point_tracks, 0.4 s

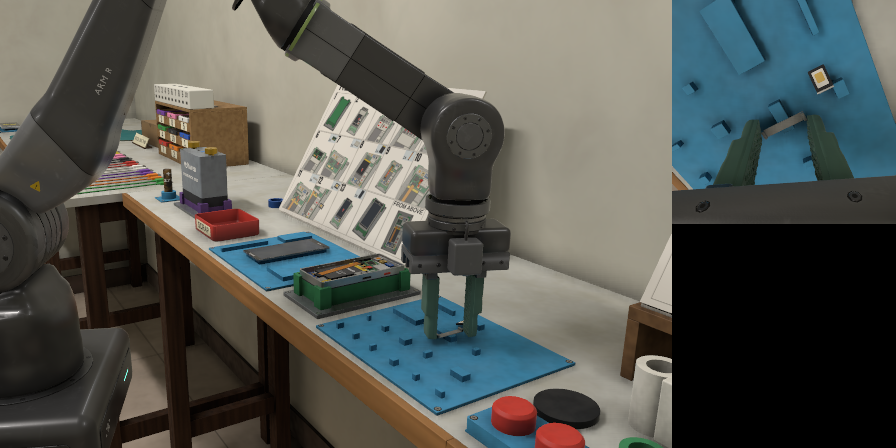R 132 117 754, -1 96 27, 99 -3 14, 36. Camera 333, 0 -96 -27
0: (455.2, 224.2, 0.721)
1: (425.8, 325.6, 0.750)
2: (472.8, 322.8, 0.757)

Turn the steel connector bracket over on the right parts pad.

0: (455.1, 224.2, 0.721)
1: (419.4, 325.9, 0.749)
2: (479.0, 322.5, 0.758)
